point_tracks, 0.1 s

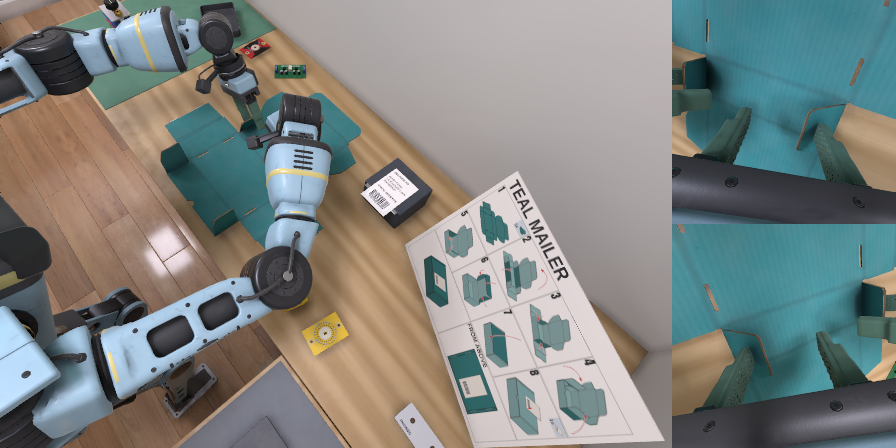R -129 -174 857, -29 14 95, -58 -81 -5, 67. L -211 -264 898, 21 67 71, -62 -47 63, 67. Base. Camera 769, 5 -44 -89
0: (290.4, 132.3, 0.744)
1: (292.5, 166.1, 0.860)
2: (271.5, 136.7, 0.855)
10: (232.4, 73.0, 0.813)
11: (244.1, 114.4, 0.925)
12: (260.3, 124.1, 0.870)
base: (0.000, 0.000, 0.000)

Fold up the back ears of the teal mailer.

0: (292.4, 132.2, 0.703)
1: (299.7, 174.4, 0.815)
2: (272.3, 138.3, 0.819)
10: (218.2, 57.1, 0.788)
11: (227.5, 97.9, 0.909)
12: (248.2, 112.3, 0.849)
